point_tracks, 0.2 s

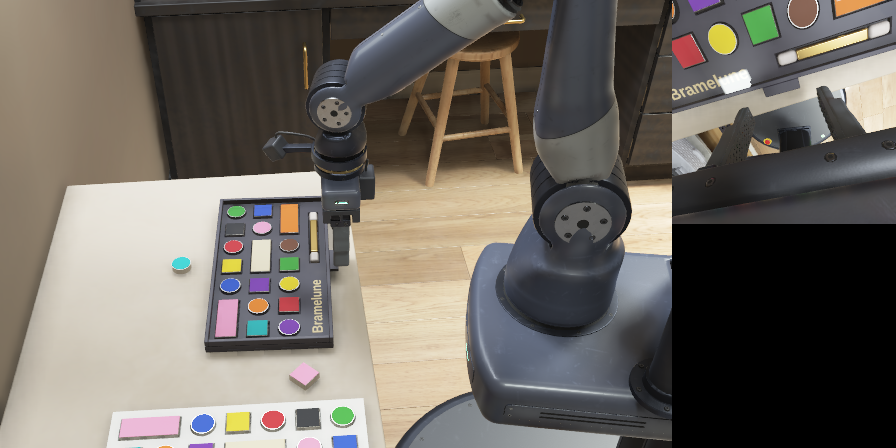R 6 20 1109, 1 77 64, -4 -64 77, 65. Base. Camera 781, -1 -77 -64
0: (338.3, 166.3, 1.032)
1: (340.5, 258.9, 1.076)
2: (337.7, 218.0, 1.142)
base: (0.000, 0.000, 0.000)

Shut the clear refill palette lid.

0: (338.0, 139.5, 1.007)
1: (341.0, 244.6, 1.037)
2: (336.9, 187.3, 1.130)
